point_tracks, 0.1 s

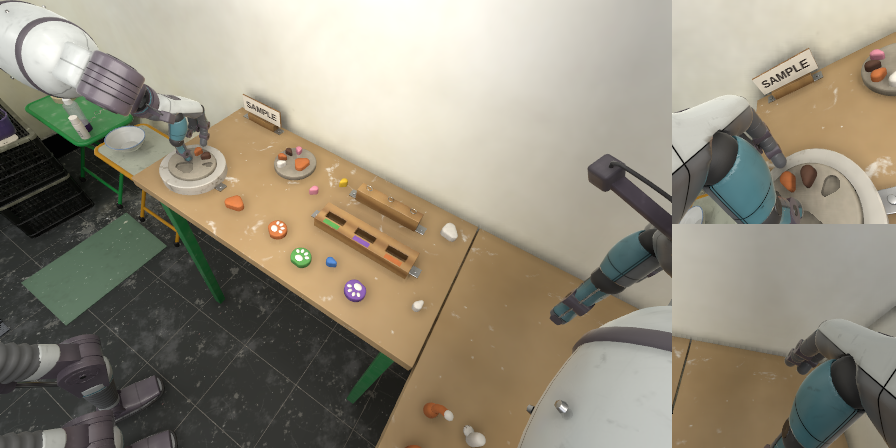R 338 81 404, -8 59 80, 86 -36 35, 119, tips 21 -14 152, 30 130 154, 6 130 155. L -357 -196 798, -8 59 80, -33 74 -58, 25, tips 21 -26 153, 22 -88 154, 9 -54 86. Base. Camera 610, 8 -59 -80
0: (690.1, 233.6, 0.308)
1: (564.9, 310.6, 0.379)
2: (626.1, 263.8, 0.429)
3: (0.021, -0.014, 0.152)
4: (0.030, 0.130, 0.154)
5: (0.006, 0.130, 0.155)
10: (179.9, 104.0, 0.702)
11: (189.3, 151.6, 0.785)
12: (199.8, 140.9, 0.811)
13: (0.021, -0.026, 0.153)
14: (0.022, -0.088, 0.154)
15: (0.009, -0.054, 0.086)
base: (0.000, 0.000, 0.000)

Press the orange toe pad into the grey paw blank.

0: (690.4, 233.4, 0.307)
1: (565.1, 310.5, 0.379)
2: (626.3, 263.7, 0.429)
10: (178.7, 100.7, 0.695)
11: (188.4, 149.0, 0.779)
12: (198.9, 138.4, 0.805)
13: (0.021, -0.027, 0.153)
14: (0.022, -0.087, 0.155)
15: (0.009, -0.054, 0.092)
